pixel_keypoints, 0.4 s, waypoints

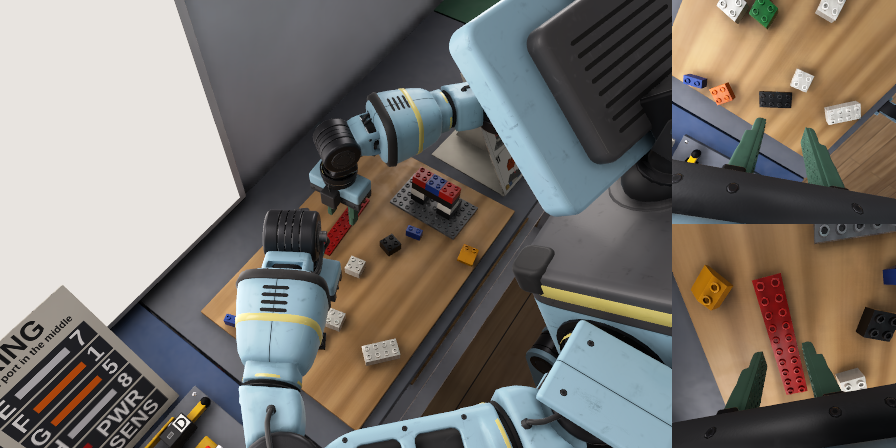R 14 -22 1172, 6 55 83, 84 42 -34, 41. L -44 131 948, 7 56 83, 97 16 -19, 41. Base. Camera 1741, -6 -55 -83

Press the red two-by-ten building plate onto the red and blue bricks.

R504443524495485522519504522 L464563500 B500500500
